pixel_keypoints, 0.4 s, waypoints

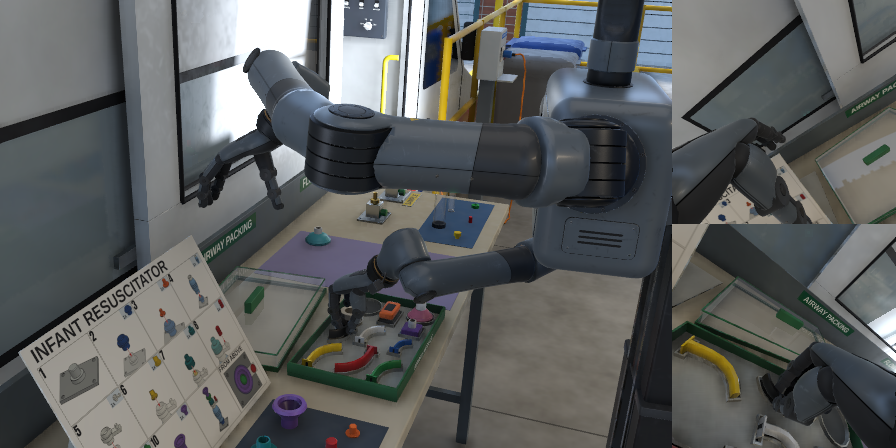R 19 200 1517, -8 91 40, -81 -29 51, 3, tips 16 37 123, 24 55 125, 6 57 124, -13 42 57. L -157 -43 1309, -3 93 37, 97 11 -20, 96, tips 17 13 122, 29 -106 123, 6 -107 125, -18 -107 121. Camera 1624, 3 -93 -37

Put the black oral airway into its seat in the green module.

R514572501512654502505649500t502515495i499492497m500494497r500499501 L407359500440466500376456500
